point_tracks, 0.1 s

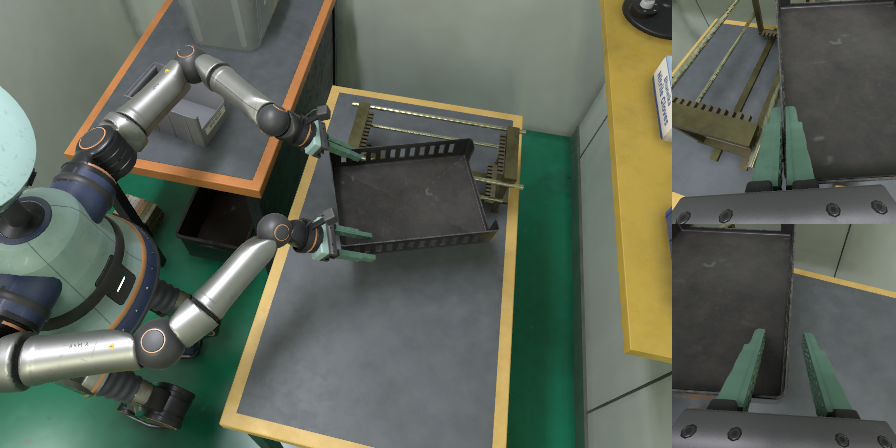R 68 50 1081, 82 16 56, 12 89 -43, 40. L 47 -167 1197, 80 25 55, 11 84 -53, 3. Camera 1886, 0 -52 -85
0: (320.6, 238.0, 1.014)
1: (364.6, 233.5, 1.093)
2: (368.6, 258.8, 1.068)
10: (313.5, 136.5, 1.131)
11: (355.2, 157.2, 1.191)
12: (354.0, 150.0, 1.203)

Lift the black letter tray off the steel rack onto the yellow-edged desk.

0: (320.1, 238.0, 1.014)
1: (365.5, 241.8, 1.085)
2: (366.8, 250.2, 1.076)
10: (313.1, 136.3, 1.131)
11: (355.1, 156.5, 1.191)
12: (354.0, 150.2, 1.201)
